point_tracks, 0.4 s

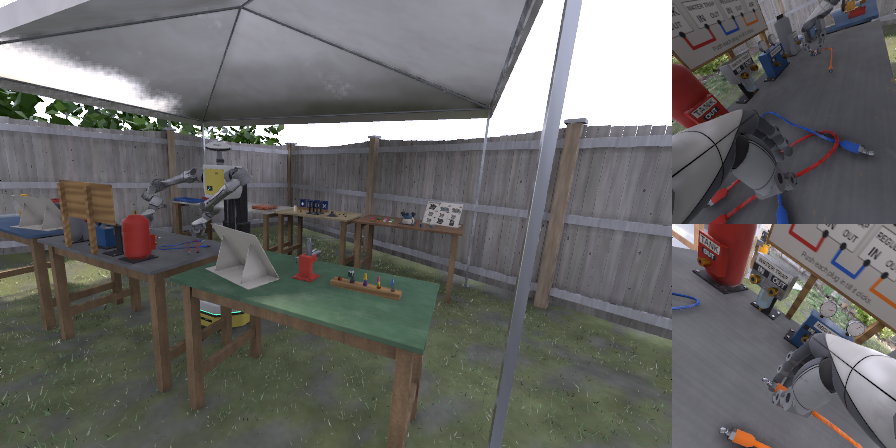R -1447 31 2156, 2 99 12, -33 12 -94, 9, tips 16 38 134, 26 63 135, 7 63 135, -11 43 65. L -1001 79 2046, -10 92 38, 94 -4 35, 24, tips 15 -31 134, 26 -71 136, 7 -71 135, -11 -43 71. Base. Camera 586, 4 -98 -19
0: (145.5, 211.5, 2.142)
1: (148.9, 226.8, 2.170)
2: (145.3, 227.3, 2.143)
3: (0.016, 0.038, 0.134)
4: (0.026, 0.063, 0.135)
5: (0.007, 0.063, 0.135)
6: (-0.011, 0.043, 0.065)
10: (196.5, 218.6, 2.000)
11: (201.2, 233.6, 2.053)
12: (194.6, 233.9, 2.038)
13: (0.015, -0.031, 0.134)
14: (0.026, -0.071, 0.136)
15: (0.007, -0.071, 0.135)
16: (-0.011, -0.043, 0.071)
base: (0.000, 0.000, 0.000)

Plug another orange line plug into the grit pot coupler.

0: (142.5, 199.6, 2.148)
1: (142.2, 215.3, 2.153)
2: (139.3, 215.0, 2.135)
3: (0.019, 0.065, 0.122)
4: (0.023, 0.048, 0.130)
5: (0.006, 0.052, 0.129)
6: (-0.011, 0.045, 0.061)
13: (0.016, -0.030, 0.134)
14: (0.026, -0.070, 0.136)
15: (0.007, -0.071, 0.136)
16: (-0.011, -0.044, 0.071)
